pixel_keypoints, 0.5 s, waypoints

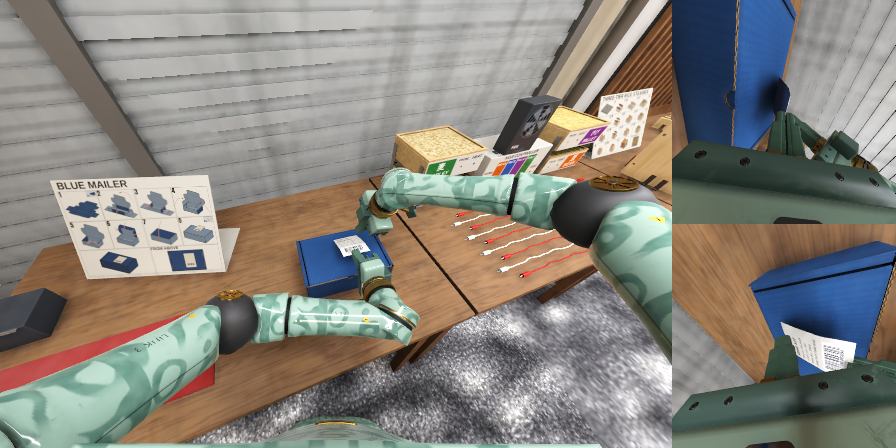R 71 13 660, -32 44 84, 21 90 -39, 0. L 55 84 598, -26 -46 85, -8 -87 -49, 0. Base. Head 0 46. Camera 621, 0 -69 -72

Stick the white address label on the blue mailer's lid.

R524491536507514530509522531 L535606550518555540518560534 B500500500
